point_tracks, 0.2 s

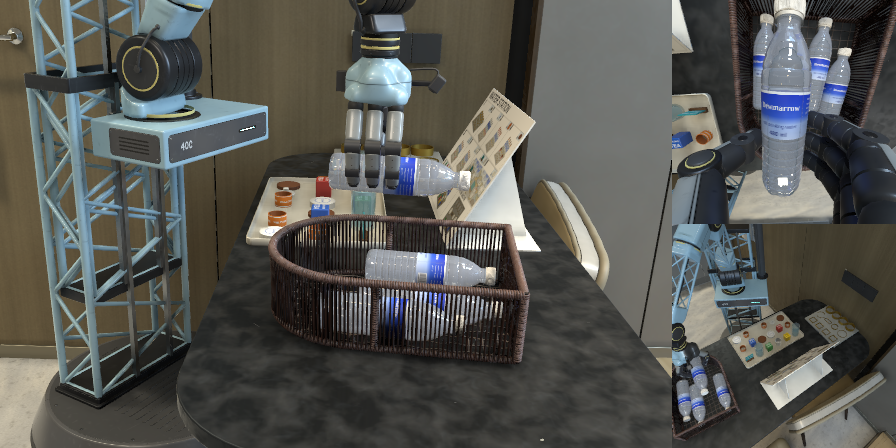R 62 -89 1151, -2 94 33, -13 32 -94, 49, tips 0 -38 175, 30 35 178, 0 35 178, -30 35 178. Base. Camera 523, 2 -94 -33
0: (377.1, 91.7, 1.112)
1: (375.6, 161.7, 1.184)
2: (372.1, 172.6, 1.119)
3: (0.000, -0.038, 0.175)
4: (0.030, 0.035, 0.178)
5: (0.000, 0.035, 0.178)
6: (-0.030, 0.035, 0.178)
base: (0.000, 0.000, 0.000)

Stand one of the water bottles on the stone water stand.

0: (377.1, 90.4, 1.112)
1: (375.6, 161.7, 1.177)
2: (372.9, 170.2, 1.126)
3: (0.000, -0.014, 0.168)
4: (0.030, 0.022, 0.175)
5: (0.000, 0.021, 0.175)
6: (-0.030, 0.021, 0.175)
base: (-0.011, 0.000, 0.077)
